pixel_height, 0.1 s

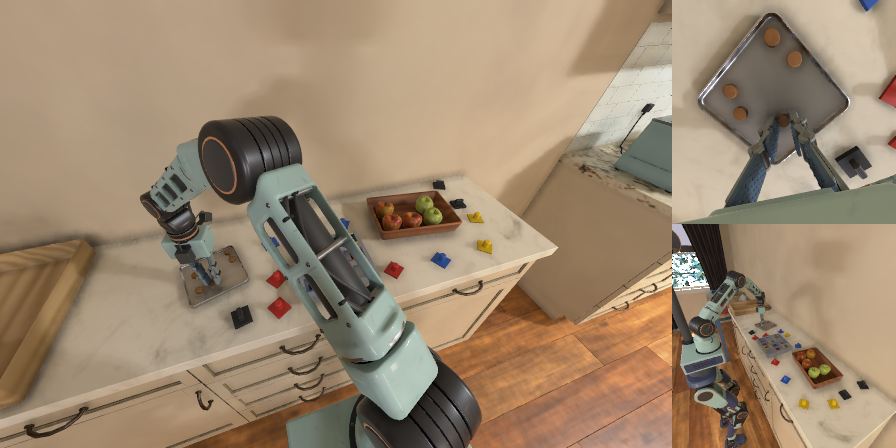R -362 605 423, 0 100 0, 100 0 9, 19. Base. Camera 637, 0 68 73, 100 0 0

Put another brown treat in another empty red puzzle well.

R210275039500500500492 B500500500
